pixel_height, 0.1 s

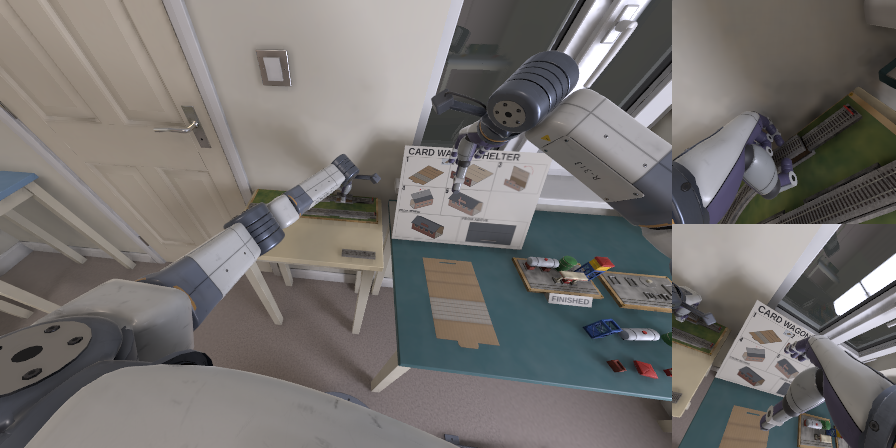R 272 300 428, 0 100 0, 31 0 95, 96, tips 15 -12 123, 21 106 124, 4 106 125, -13 107 122, -28 104 102. L 29 582 667, -10 99 1, -11 0 -99, 11, tips 18 -29 106, 18 -65 108, 6 -45 62, -10 -42 56, -22 -41 51. Camera 608, 0 74 67, 100 0 0

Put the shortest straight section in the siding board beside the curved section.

L342196024496501498489t500493497i501508496m500500500r500500500l501501501
